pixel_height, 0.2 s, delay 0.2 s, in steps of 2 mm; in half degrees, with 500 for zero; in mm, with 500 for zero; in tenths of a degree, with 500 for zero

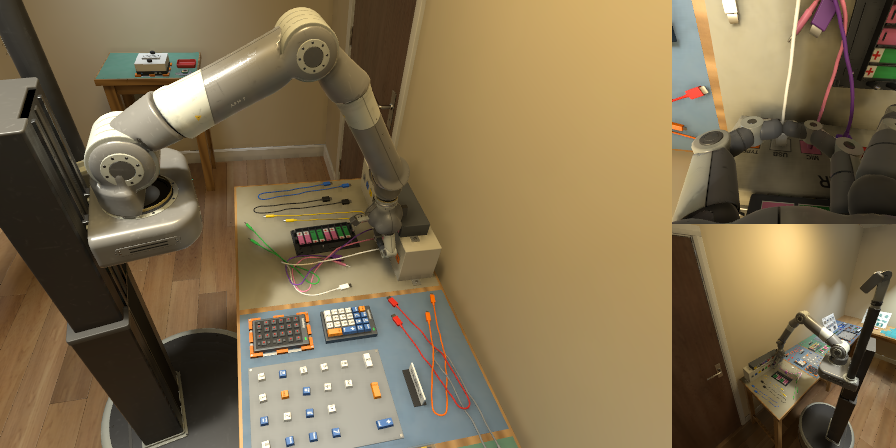R 193 850 821, 8 100 0, -26 2 96, 0, tips 0 -14 158, 30 127 155, 0 8 160, -30 126 155. Base. Camera 1716, 4 68 73, 100 -7 0

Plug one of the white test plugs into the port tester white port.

R382246434500499500512t500495500i500498502m500509500r500498501 B501500500
